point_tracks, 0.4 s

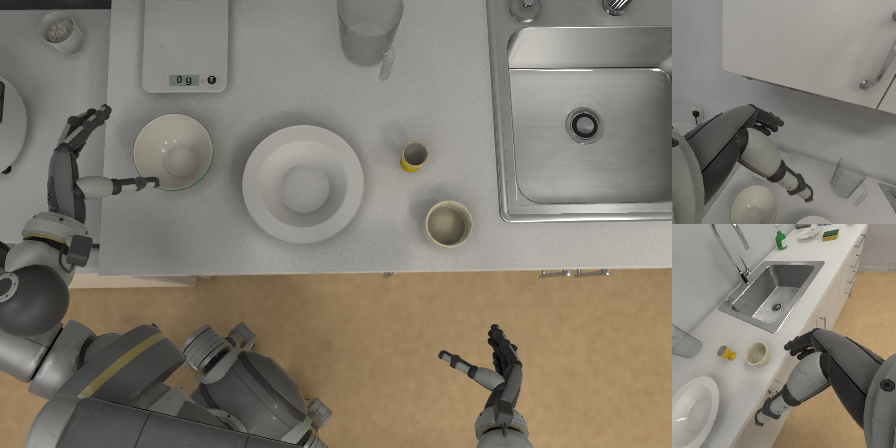R 198 176 784, -51 -54 66, 85 -26 45, 81, tips 13 -10 103, 18 89 104, 3 90 105, -11 90 102, -24 88 86. L -248 -90 634, 62 -47 62, 56 83 6, 81, tips 13 10 103, 18 -89 104, 3 -89 105, -11 -90 102, -24 -88 86. Camera 1946, 1 -15 -99
0: (532.8, 406.1, 0.704)
1: (444.3, 355.7, 0.761)
2: (495.2, 331.1, 0.807)
3: (0.013, -0.010, 0.103)
4: (0.018, 0.089, 0.104)
5: (0.003, 0.090, 0.105)
6: (-0.011, 0.090, 0.102)
7: (-0.024, 0.088, 0.086)
10: (26.1, 191.3, 0.559)
11: (150.5, 182.6, 0.637)
12: (100.7, 111.7, 0.631)
13: (0.013, 0.010, 0.103)
14: (0.018, -0.089, 0.104)
15: (0.003, -0.089, 0.105)
16: (-0.011, -0.090, 0.102)
17: (-0.024, -0.088, 0.086)

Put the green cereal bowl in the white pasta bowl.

0: (519.4, 396.5, 0.708)
1: (432.8, 348.8, 0.768)
2: (482.2, 322.2, 0.807)
3: (0.013, -0.003, 0.104)
4: (0.018, 0.082, 0.105)
5: (0.003, 0.083, 0.105)
6: (-0.011, 0.083, 0.102)
7: (-0.024, 0.083, 0.089)
